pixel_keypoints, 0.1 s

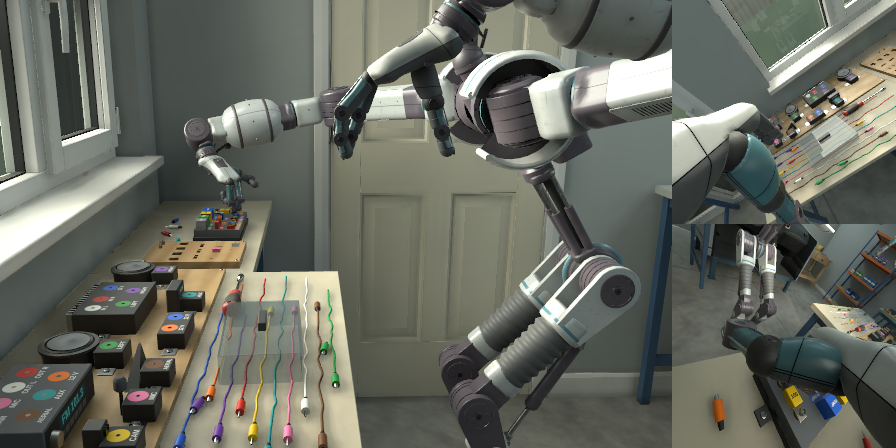R -322 -40 1945, 2 97 25, 64 17 -74, 0, tips 116 61 79, 26 83 137, 9 54 93. L 86 -113 920, 0 97 25, 100 1 0, 119, tips 22 14 152, 30 -130 154, 6 -130 154. Base. Camera 487, 0 -97 -25

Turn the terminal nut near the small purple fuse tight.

R393420507394478508395480502t500499500i501493498m500500500 L560250502606380501510379501
